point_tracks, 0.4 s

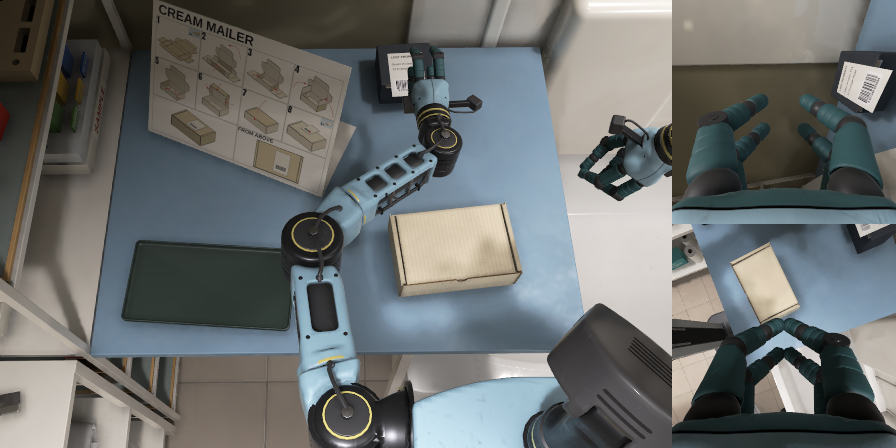R 414 -79 1090, -44 23 87, 33 -86 40, 0, tips 19 -7 131, 19 7 131, -19 7 130, -19 -7 130. L 164 -305 1289, -6 -82 57, 1 57 82, 32, tips 19 24 131, 19 -24 131, -19 -24 131, -19 24 131. Base. Camera 2159, 0 -41 -91
0: (658.7, 149.5, 0.987)
1: (593.3, 179.0, 1.087)
2: (595.5, 168.6, 1.094)
3: (0.019, -0.007, 0.131)
4: (0.019, 0.007, 0.131)
5: (-0.019, 0.007, 0.130)
6: (-0.019, -0.007, 0.130)
10: (430.4, 107.8, 1.221)
11: (420.4, 71.9, 1.310)
12: (423.0, 51.0, 1.268)
13: (0.019, 0.024, 0.131)
14: (0.019, -0.024, 0.131)
15: (-0.019, -0.024, 0.131)
16: (-0.019, 0.024, 0.131)
base: (0.000, 0.000, 0.000)

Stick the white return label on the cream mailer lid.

0: (646.6, 163.3, 1.025)
1: (584.5, 190.6, 1.124)
2: (586.7, 180.4, 1.132)
3: (0.019, -0.005, 0.130)
4: (0.019, 0.003, 0.129)
5: (-0.019, 0.003, 0.129)
6: (-0.019, -0.002, 0.129)
10: (427.3, 121.0, 1.259)
11: (417.8, 85.3, 1.349)
12: (420.2, 65.3, 1.306)
13: (0.019, 0.024, 0.132)
16: (-0.019, 0.025, 0.131)
